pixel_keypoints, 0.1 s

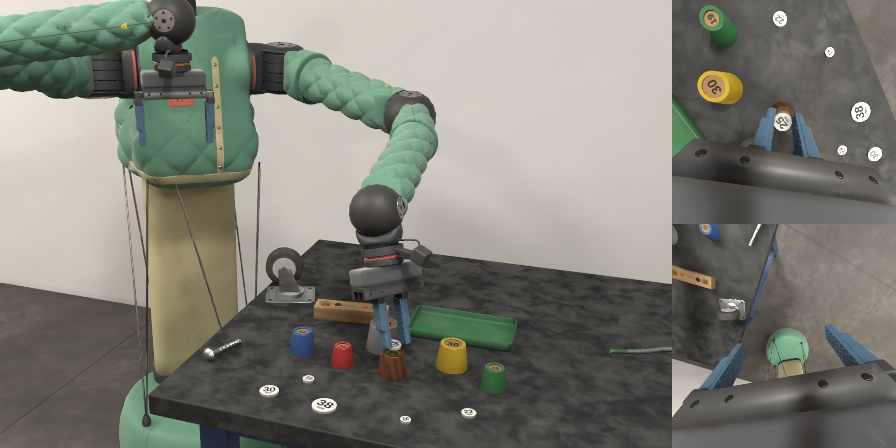R -293 -160 1343, -2 95 31, -95 9 -31, 110. L 96 185 1182, 15 99 3, -88 14 -46, 24. Camera 609, 1 -95 -31

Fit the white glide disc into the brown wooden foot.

R337271500 L547565501547678502568670500
